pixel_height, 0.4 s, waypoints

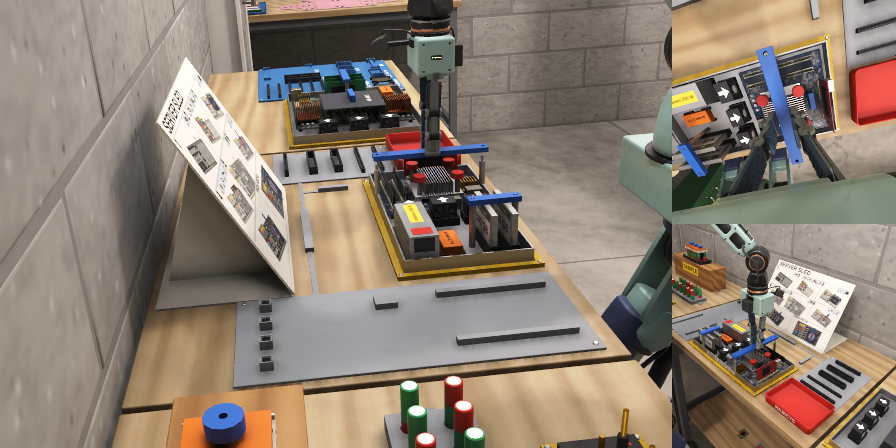R 138 403 1265, -1 100 0, -10 0 99, 21. Base. Camera 511, -2 40 92, 100 6 0

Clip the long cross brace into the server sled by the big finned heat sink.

R429146098501501500490 B500500500
